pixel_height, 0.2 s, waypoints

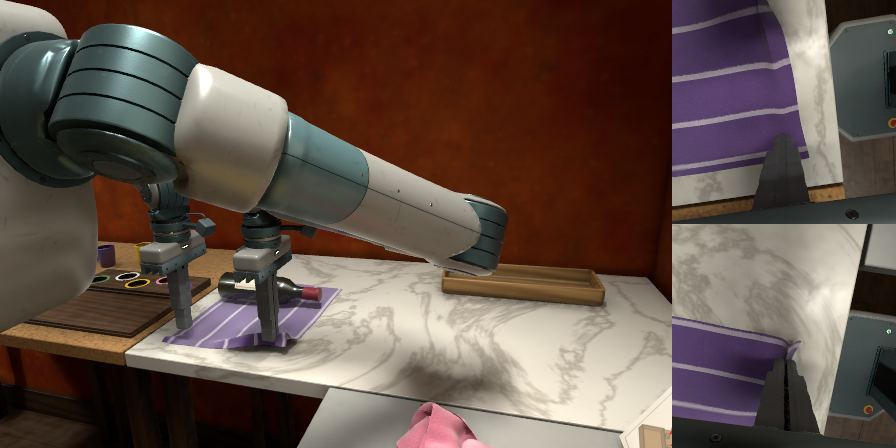R -133 388 739, 0 100 -1, -31 -1 -95, 2. L -306 387 793, 0 100 0, -31 0 -95, 0. Base. Camera 422, -1 25 97, 100 4 0

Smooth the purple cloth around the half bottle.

R269331035500500500498 L183321034 B500500500
